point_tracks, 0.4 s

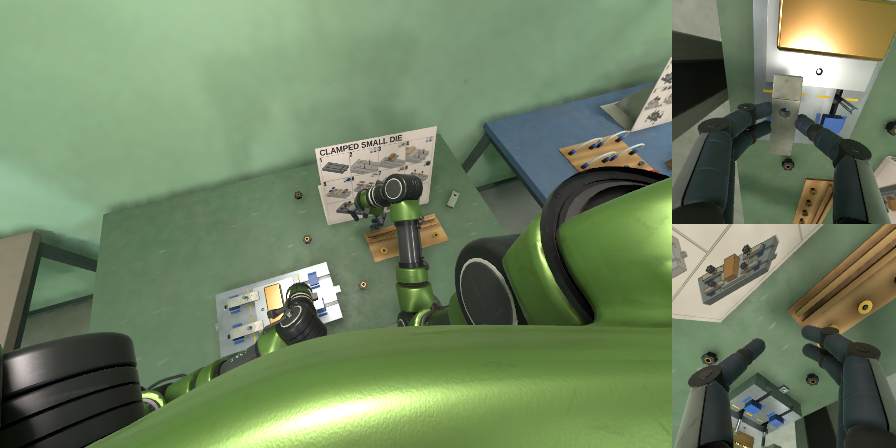R 98 -12 812, 0 44 90, 94 30 -14, 40, tips 0 -30 146, 12 27 146, -12 28 147. L -85 242 699, 1 44 90, -30 -85 42, 21, tips 0 19 144, 12 -19 146, -12 -19 146. Base. Camera 856, 0 -43 -90
0: (368.9, 201.1, 0.704)
1: (355.7, 216.9, 0.816)
2: (372.9, 222.2, 0.807)
3: (0.000, -0.030, 0.146)
4: (0.012, 0.027, 0.146)
5: (-0.012, 0.028, 0.147)
10: (300.0, 300.1, 0.591)
11: (303.8, 299.5, 0.708)
12: (307.4, 313.8, 0.690)
13: (0.000, 0.019, 0.144)
14: (0.012, -0.019, 0.146)
15: (-0.012, -0.019, 0.146)
base: (0.000, 0.000, 0.000)

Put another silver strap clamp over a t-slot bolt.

0: (368.9, 201.1, 0.704)
1: (355.6, 216.9, 0.816)
2: (373.0, 222.3, 0.807)
10: (300.9, 300.2, 0.599)
11: (305.6, 302.5, 0.712)
12: (307.9, 311.7, 0.700)
13: (0.000, -0.007, 0.132)
14: (0.012, 0.008, 0.133)
15: (-0.012, 0.007, 0.134)
